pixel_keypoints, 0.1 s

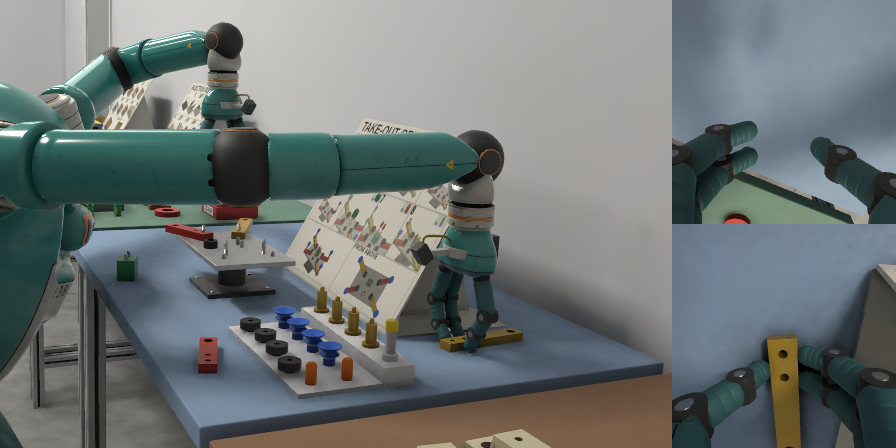R 165 147 1129, -4 98 20, -50 -20 84, 21, tips 0 -19 146, 12 18 147, -12 18 147. L -225 -117 1673, -5 98 19, -66 11 -74, 41, tips 0 30 145, 12 -29 146, -12 -29 146. Base. Camera 1217, 5 -98 -19

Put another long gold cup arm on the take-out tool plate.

R630533500629669507617661495t500513495i500491496m500491496 L387317500374411501396408499t500500500i500500500m500501500 B500500500
